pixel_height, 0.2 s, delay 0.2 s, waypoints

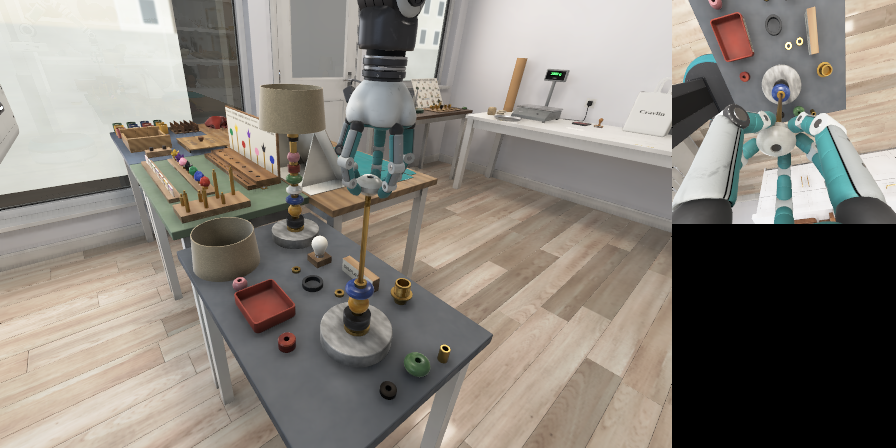R 67 179 483, 0 100 0, 87 0 -50, 38, tips 0 -30 147, 20 -5 147, 14 16 147, -18 25 149, -37 -12 146. Base. Camera 528, 2 48 88, 100 -4 0

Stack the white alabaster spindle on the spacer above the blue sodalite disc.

R372184343499500500485t500511495i496500498m497496498r507485493l505502498 B500500500
